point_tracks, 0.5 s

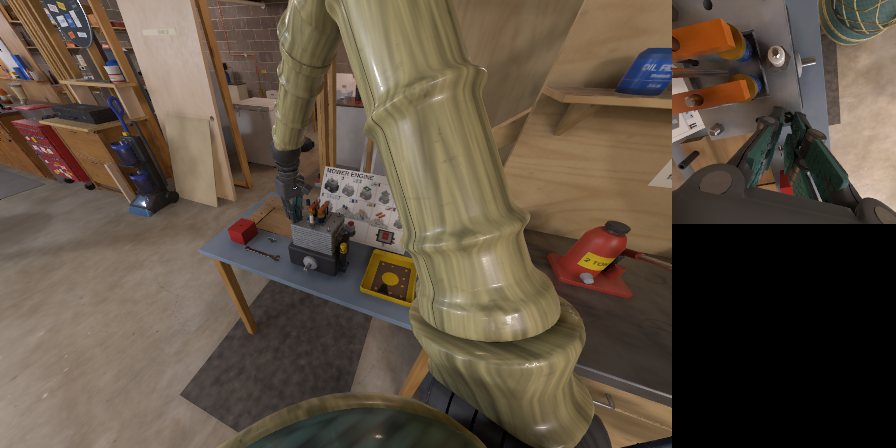R -148 -32 790, -1 79 61, -77 38 -51, 12. Base. Head -32 38. Camera 681, 0 -79 -62
0: (289.1, 183.2, 0.716)
1: (296.9, 212.2, 0.798)
2: (289.1, 215.5, 0.782)
base: (0.000, 0.000, 0.000)
head: (-0.560, 0.663)

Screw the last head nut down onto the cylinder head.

0: (289.1, 183.6, 0.717)
1: (298.6, 212.1, 0.801)
2: (287.6, 215.7, 0.783)
head: (-0.557, 0.662)
